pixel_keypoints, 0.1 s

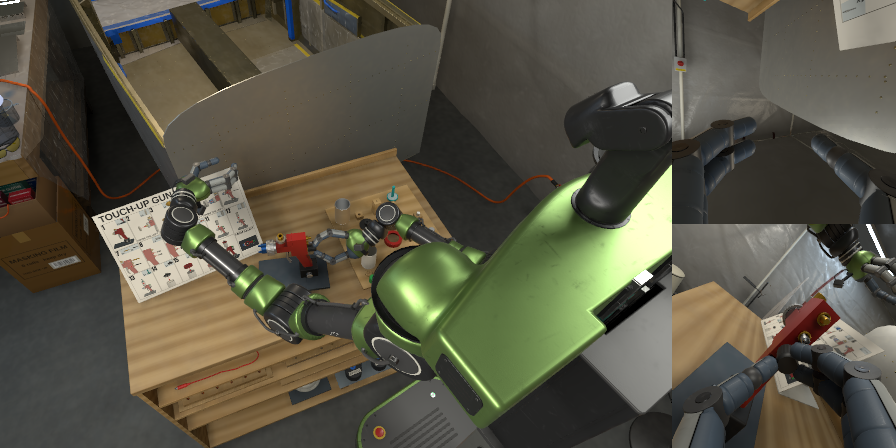R -53 72 1265, -99 11 -7, -10 -97 -20, 12, tips 0 -14 145, 12 14 146, -12 15 147. L -306 -158 1160, 55 -59 59, -84 -40 37, 51, tips 0 34 145, 12 -33 146, -12 -34 146. Base. Camera 2066, -1 -61 -79

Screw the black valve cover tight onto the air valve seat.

R521527499482540495481530504t500508497i500494498m500491496 L355448500379407499396418501t500500500i500500500m500500500 B500500500
